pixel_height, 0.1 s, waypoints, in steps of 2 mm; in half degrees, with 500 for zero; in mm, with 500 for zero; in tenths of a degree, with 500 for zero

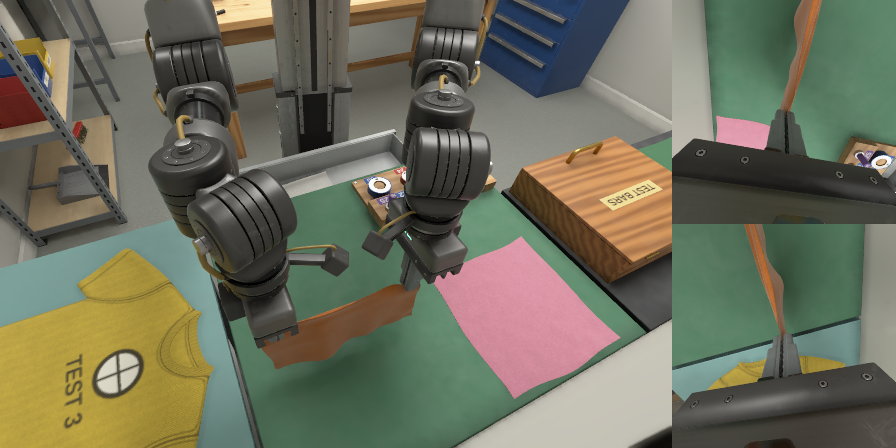R -71 450 195, 3 100 -6, 38 -7 -92, 2. L 121 450 274, 0 100 -7, -39 7 92, 2. Base. Camera 1406, 2 76 65, 100 -2 0

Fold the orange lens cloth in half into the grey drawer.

R265282478498499499501 L383240473498499500501 B500500500
